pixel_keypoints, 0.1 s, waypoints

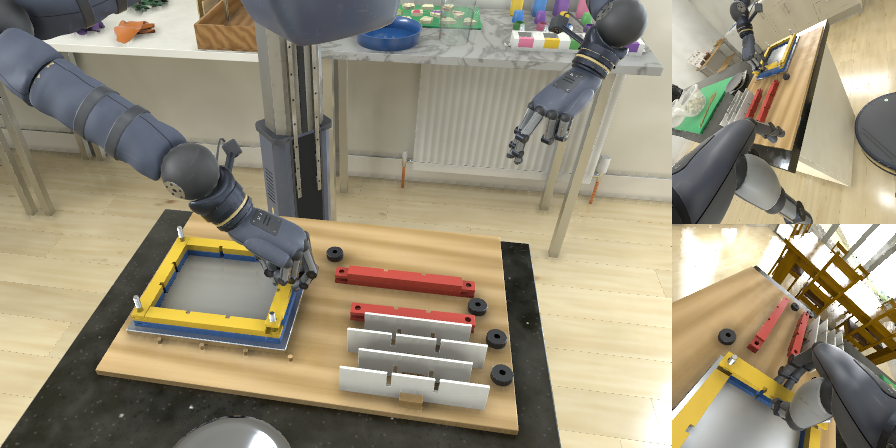R -73 81 817, 4 77 63, 99 7 -16, 14, tips 14 31 124, 23 60 125, 6 60 125, -10 42 56, -20 38 54. L 356 -138 950, 2 78 62, 86 -33 40, 96, tips 15 12 123, 24 -105 124, 6 -106 125, -10 -40 67, -21 -39 60. Base. Camera 635, -2 -78 -62

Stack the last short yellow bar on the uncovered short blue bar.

R441489501443581500456583502t503526490i498487495m500487494r500499501l501500500 L718284500724367500678395499t500500500i500500500m500500500r500500500l500500500 B500500500
